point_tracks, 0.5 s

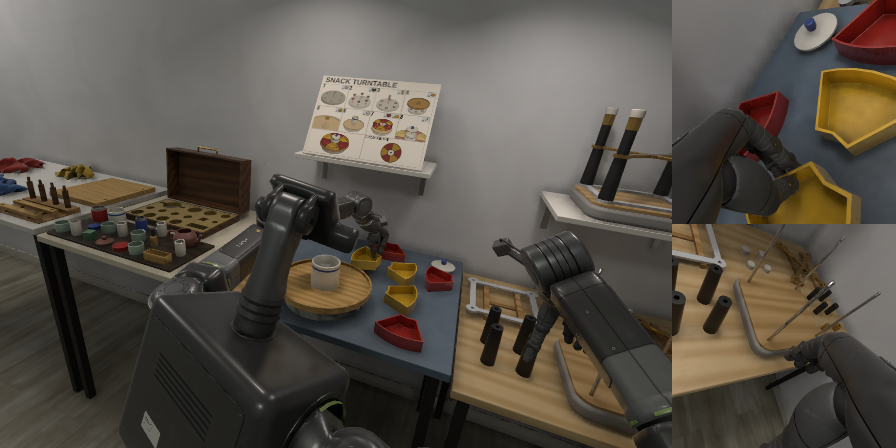R 383 219 621, -8 93 37, 91 -9 41, 96, tips 15 -12 123, 21 106 124, 4 106 125, -13 107 122, -28 104 102. L 139 107 1232, -11 93 35, -78 14 -61, 0, tips 15 -40 124, 24 -50 126, 6 -52 124, -10 -40 61, -21 -40 55. Base. Camera 594, 8 -93 -37
0: (573.1, 288.4, 0.577)
1: (528.6, 354.2, 0.598)
2: (571.4, 339.1, 0.645)
3: (0.015, -0.012, 0.123)
4: (0.021, 0.106, 0.124)
5: (0.004, 0.106, 0.125)
6: (-0.013, 0.107, 0.122)
7: (-0.028, 0.104, 0.102)
10: (379.9, 221.7, 1.190)
11: (372.5, 254.0, 1.226)
12: (376.6, 252.9, 1.238)
13: (0.015, -0.040, 0.124)
14: (0.024, -0.050, 0.126)
15: (0.006, -0.052, 0.124)
16: (-0.010, -0.040, 0.061)
17: (-0.021, -0.040, 0.055)
base: (0.000, 0.000, 0.000)

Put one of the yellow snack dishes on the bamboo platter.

0: (572.9, 288.3, 0.577)
1: (528.3, 354.2, 0.597)
2: (571.3, 339.0, 0.645)
10: (357.2, 199.1, 1.121)
11: (350.0, 234.0, 1.157)
12: (354.6, 233.1, 1.169)
13: (0.022, -0.082, 0.096)
14: (0.016, -0.027, 0.113)
15: (0.004, -0.032, 0.111)
16: (-0.009, -0.041, 0.057)
17: (-0.021, -0.041, 0.053)
